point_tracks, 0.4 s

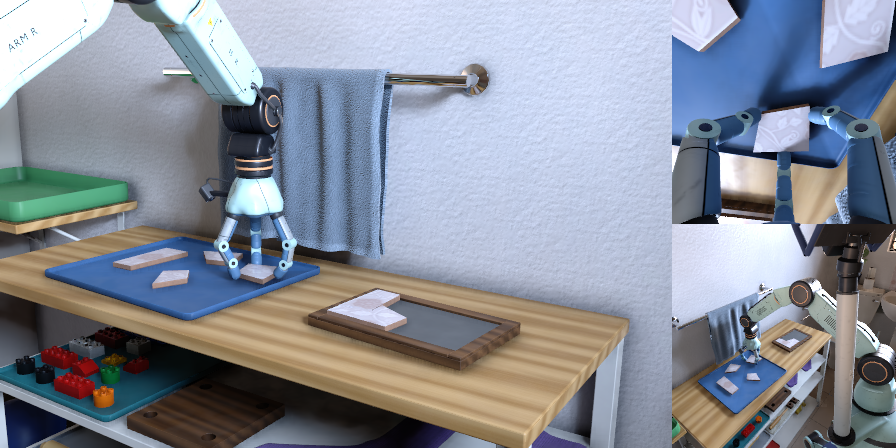R -129 69 1238, 0 97 23, 81 -13 56, 62, tips 0 -37 147, 34 20 147, -35 20 146. Base. Camera 369, 1 -97 -22
0: (253.5, 192.7, 1.210)
1: (232.5, 269.8, 1.214)
2: (276.9, 261.6, 1.261)
3: (0.000, -0.037, 0.147)
4: (0.034, 0.020, 0.147)
5: (-0.035, 0.020, 0.146)
base: (0.000, 0.000, 0.000)

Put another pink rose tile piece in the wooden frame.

0: (274.9, 175.2, 1.177)
1: (256.8, 253.5, 1.188)
2: (294.9, 247.6, 1.222)
3: (0.000, -0.032, 0.146)
4: (0.027, 0.016, 0.145)
5: (-0.028, 0.015, 0.145)
